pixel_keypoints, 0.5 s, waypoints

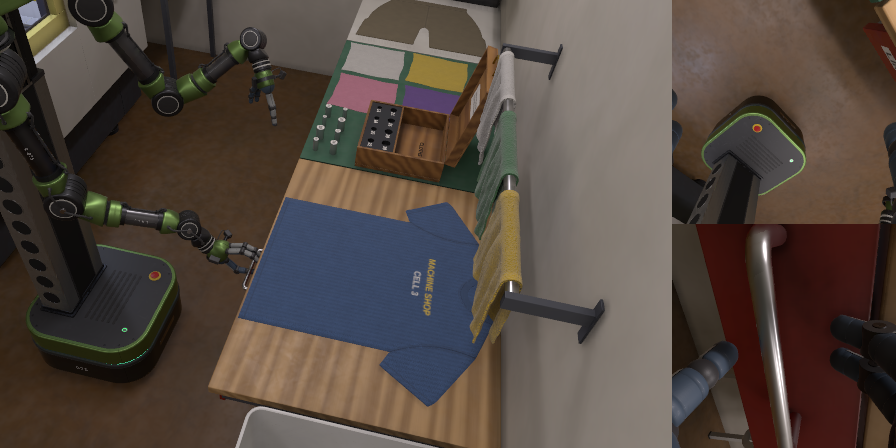R -257 126 1803, 94 35 7, 29 -64 -72, 59, tips 0 -39 146, 12 37 147, -12 37 147. L -245 -388 1960, -9 70 71, 54 63 -55, 126, tips 0 75 145, 12 -74 147, -12 -74 147. Base. Camera 2128, 9 -70 -71

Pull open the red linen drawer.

R384541503417569499421552506t500510500i500490500m500490500 L428283500 B500500500
